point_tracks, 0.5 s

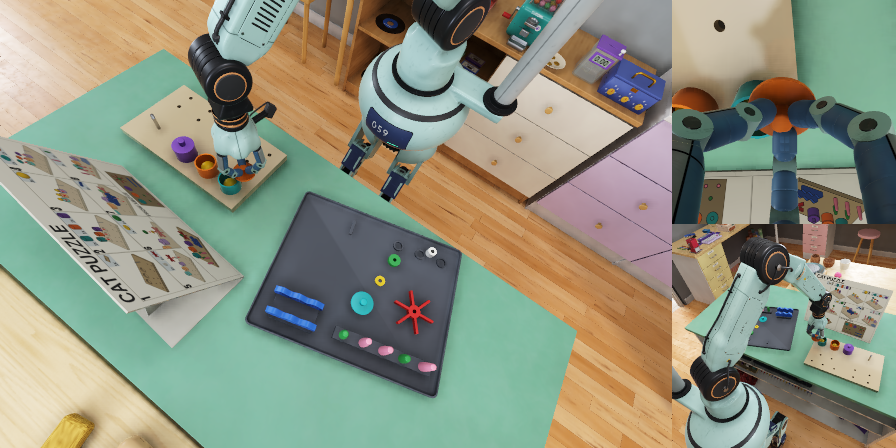R -209 -126 675, -15 41 90, 31 88 -35, 10, tips 0 -15 146, 10 6 145, -10 7 145. Base. Camera 688, 14 -41 -90
0: (233.7, 130.1, 0.567)
1: (240.8, 161.5, 0.680)
2: (243.5, 172.3, 0.670)
3: (0.000, -0.015, 0.146)
4: (0.010, 0.006, 0.145)
5: (-0.010, 0.007, 0.145)
base: (0.000, 0.000, 0.000)

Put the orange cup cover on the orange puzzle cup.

0: (188.1, 113.3, 0.575)
1: (202.6, 148.6, 0.686)
2: (204.0, 155.6, 0.679)
3: (0.000, -0.004, 0.141)
4: (-0.002, -0.001, 0.138)
5: (0.003, -0.002, 0.137)
